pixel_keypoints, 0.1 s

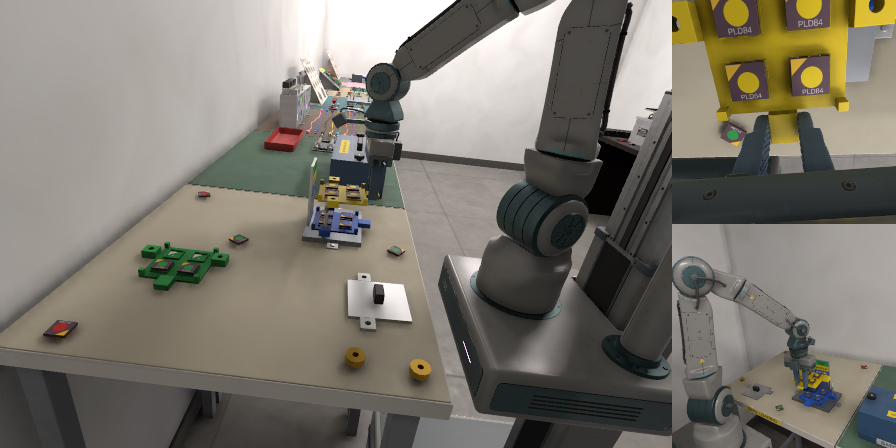R 79 -69 839, -9 90 42, 1 -42 91, 23. Camera 393, 10 -90 -43

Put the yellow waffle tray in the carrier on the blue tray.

R538368522531453526532445517
